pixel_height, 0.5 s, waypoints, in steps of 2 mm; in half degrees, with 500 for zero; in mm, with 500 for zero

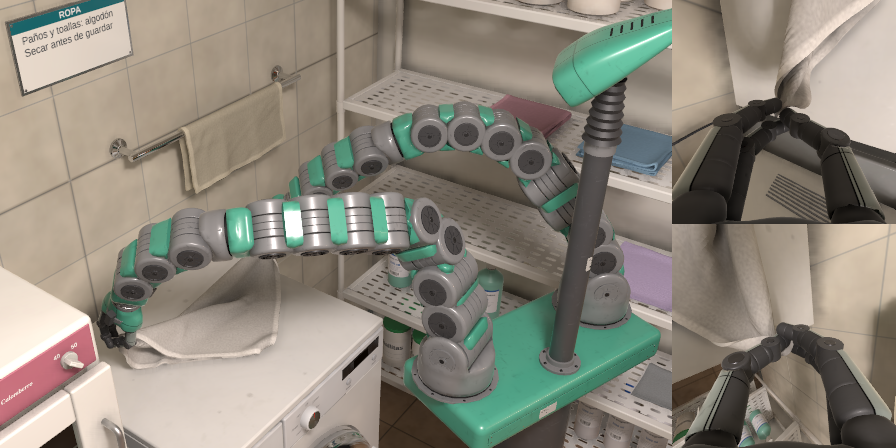R -191 1067 1658, -59 77 25, -57 -62 55, 0, tips 0 -1 145, 12 0 146, -12 13 147. L -465 1081 1287, -36 90 27, 72 45 -53, 0, tips 0 4 144, 12 -10 147, -12 3 144. Camera 2051, 0 53 85, 100 0 0

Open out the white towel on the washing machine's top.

R240247462504501505500t500523485i500482489m500480491 L098351452501499503500t500478487i500522490m500513492
